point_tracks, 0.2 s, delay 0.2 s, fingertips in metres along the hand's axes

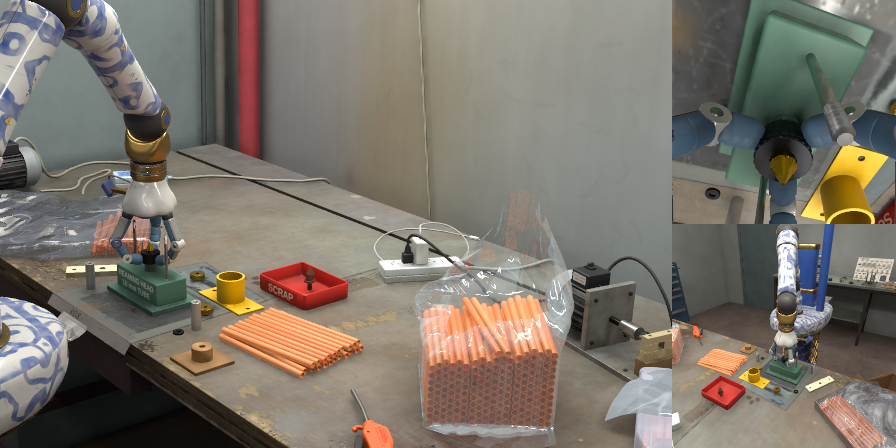R -313 65 1837, -3 95 32, 88 -13 46, 26, tips 0 -22 132, 19 9 132, -19 10 132. Base. Camera 718, 2 -95 -32
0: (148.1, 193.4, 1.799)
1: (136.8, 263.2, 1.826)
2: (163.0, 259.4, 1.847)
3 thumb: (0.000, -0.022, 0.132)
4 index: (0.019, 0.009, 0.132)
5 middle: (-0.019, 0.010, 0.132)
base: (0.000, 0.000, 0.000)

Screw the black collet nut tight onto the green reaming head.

0: (147.3, 192.4, 1.799)
1: (135.6, 262.6, 1.824)
2: (162.6, 257.9, 1.849)
3 thumb: (0.000, -0.023, 0.132)
4 index: (0.020, 0.010, 0.132)
5 middle: (-0.020, 0.011, 0.132)
base: (0.000, 0.000, -0.001)
